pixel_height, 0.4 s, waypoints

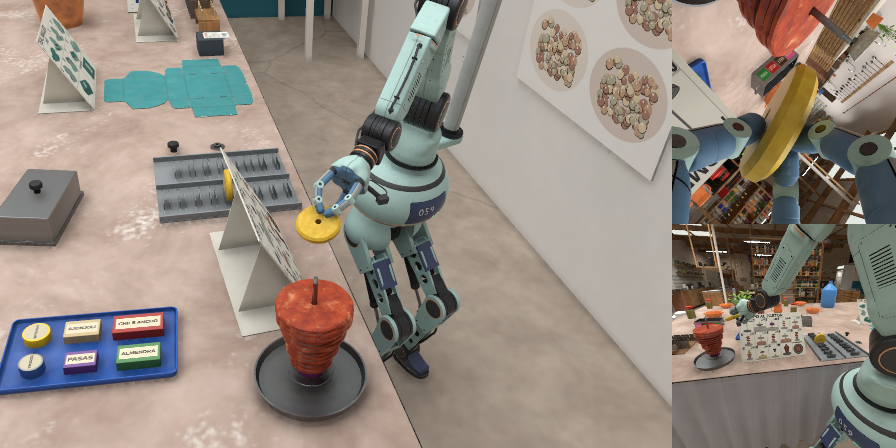R 23 760 1152, -48 38 -79, -9 -92 -39, 13, tips 0 -22 147, 8 6 144, -9 7 144. Base. Camera 1060, 3 56 82, 100 -6 0

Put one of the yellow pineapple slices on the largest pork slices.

R325237313471492505487t500510496i494495496m504496497
